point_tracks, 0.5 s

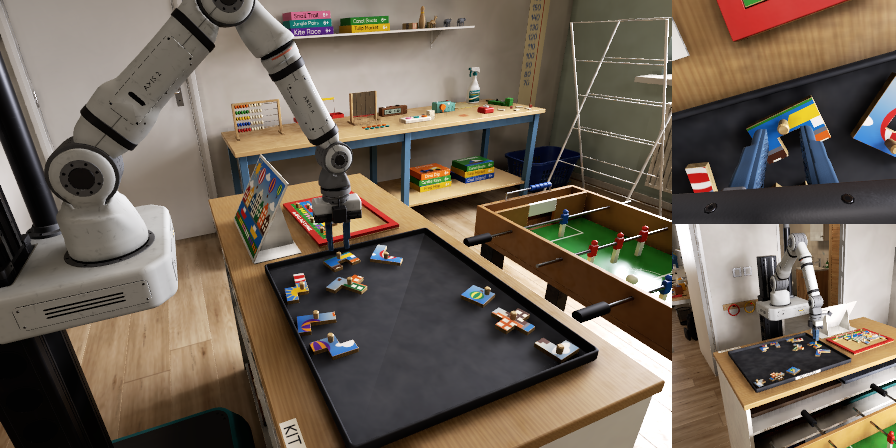R 6 50 1029, 5 91 42, 98 -12 15, 28. Base. Camera 536, -5 -90 -42
0: (335.0, 197.9, 0.979)
1: (327.8, 244.5, 1.026)
2: (347.0, 242.0, 1.033)
base: (0.000, 0.000, 0.000)

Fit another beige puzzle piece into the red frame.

0: (335.6, 205.7, 0.987)
1: (328.4, 251.6, 1.034)
2: (347.4, 249.0, 1.041)
